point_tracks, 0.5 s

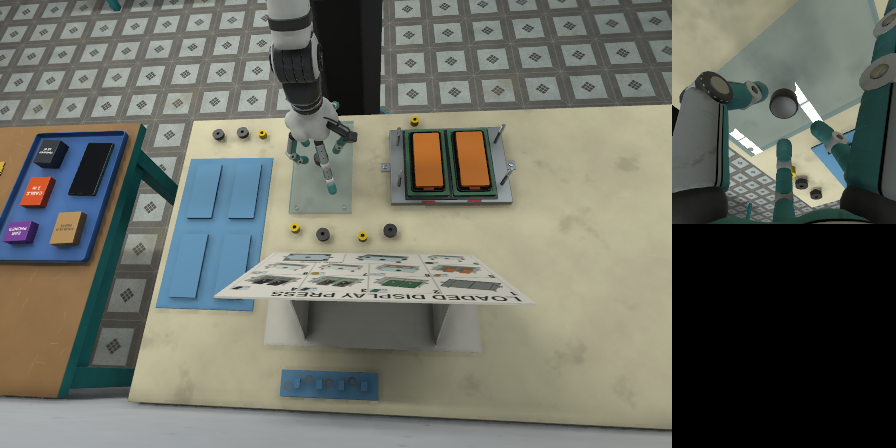R -39 -167 802, 10 39 92, -99 1 10, 59, tips 0 -38 146, 109 -35 133, 22 30 146, -22 30 146, -111 -36 131. Base. Camera 739, -10 -39 -92
0: (309.0, 112.6, 0.692)
1: (335.3, 147.9, 0.799)
2: (300.4, 149.1, 0.806)
3: (0.000, -0.038, 0.146)
4: (0.109, -0.035, 0.133)
5: (0.022, 0.030, 0.146)
6: (-0.022, 0.030, 0.146)
7: (-0.111, -0.036, 0.131)
base: (0.000, 0.000, 0.000)

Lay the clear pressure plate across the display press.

0: (311.4, 120.6, 0.715)
1: (336.7, 153.9, 0.821)
2: (302.5, 155.0, 0.829)
4: (0.113, -0.036, 0.129)
5: (0.023, 0.030, 0.146)
6: (-0.022, 0.030, 0.147)
7: (-0.114, -0.037, 0.128)
